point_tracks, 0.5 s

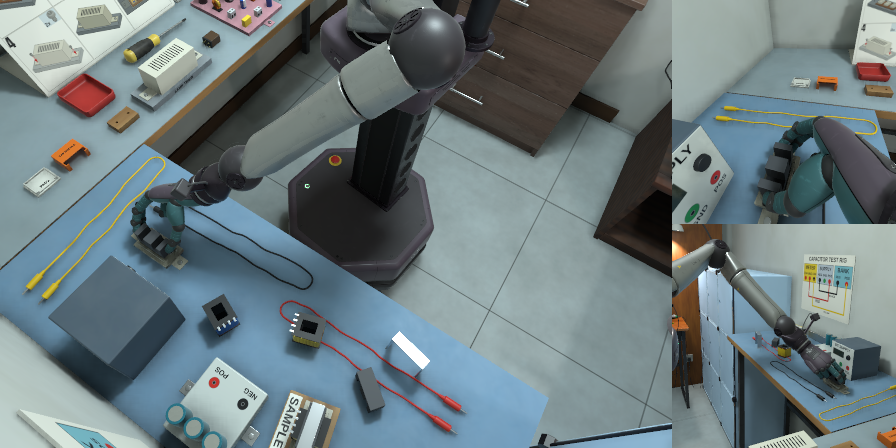R -340 23 875, -40 82 40, -82 -51 24, 60, tips 15 9 125, 24 83 125, 6 84 125, -10 43 56, -22 42 51. Camera 839, 6 -48 -87
0: (170.8, 180.0, 0.827)
1: (169.9, 246.2, 0.866)
2: (138.9, 224.1, 0.884)
3: (0.015, 0.009, 0.125)
4: (0.024, 0.083, 0.125)
5: (0.006, 0.084, 0.125)
6: (-0.010, 0.043, 0.056)
7: (-0.022, 0.042, 0.051)

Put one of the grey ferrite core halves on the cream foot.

0: (171.0, 179.8, 0.832)
1: (167.6, 243.6, 0.872)
2: (141.9, 226.0, 0.887)
3: (0.018, 0.034, 0.122)
4: (0.023, 0.071, 0.125)
5: (0.006, 0.072, 0.123)
6: (-0.011, 0.043, 0.056)
